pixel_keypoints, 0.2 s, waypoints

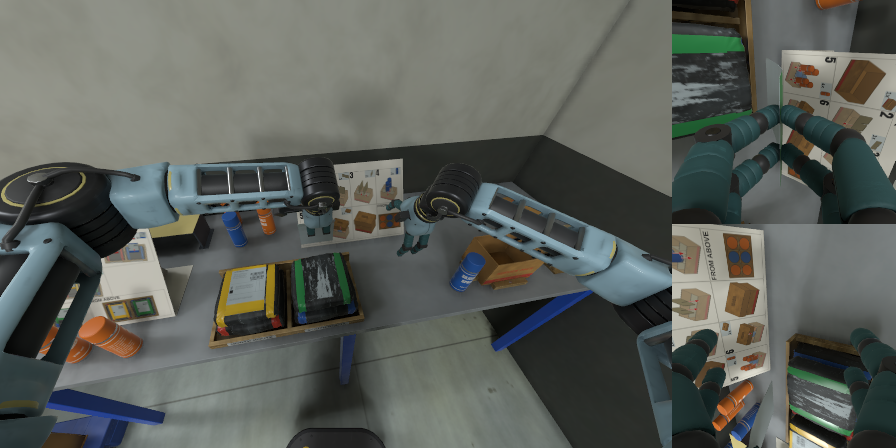R 169 11 575, -10 29 95, 16 95 -27, 105, tips 19 -61 131, 19 61 131, -19 62 131, -19 -61 131. L -51 -6 588, -9 28 96, -16 -95 26, 0, tips 19 3 130, 19 -8 131, -19 -8 131, -19 3 130. Base. Head 0 44. Camera 1529, 0 -72 -70

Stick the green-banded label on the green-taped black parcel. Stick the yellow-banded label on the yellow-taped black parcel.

R585481500558469502570542498t500500500i500501500m500500500r500500500 L479471500478490500479500500t500489494i500518490m500516492r500482489
